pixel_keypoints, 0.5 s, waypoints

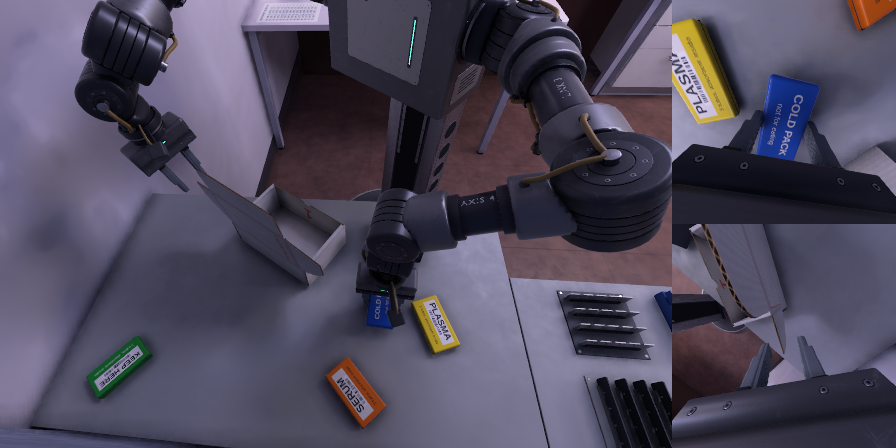R -295 -94 653, 22 52 82, -64 72 -28, 36. L 100 163 693, 4 57 82, -99 -11 12, 58. Base. Camera 701, -5 -57 -82

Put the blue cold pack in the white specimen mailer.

R315363500 L541527393520566415555583403
